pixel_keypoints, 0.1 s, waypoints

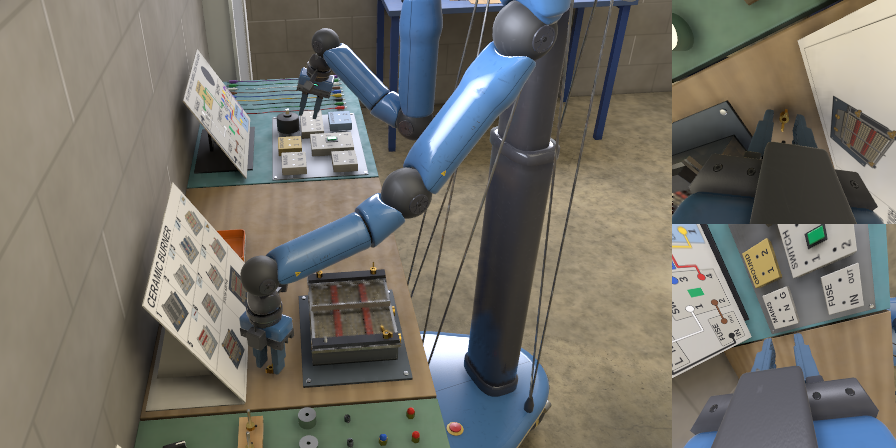R -79 -324 1952, -23 71 67, 97 24 7, 29. L -133 281 1375, 3 83 56, -88 -24 40, 30. Base. Camera 1841, -2 -83 -56

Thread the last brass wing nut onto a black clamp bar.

R481278500464328500480334500 L430644504425704504444716504 B500500500
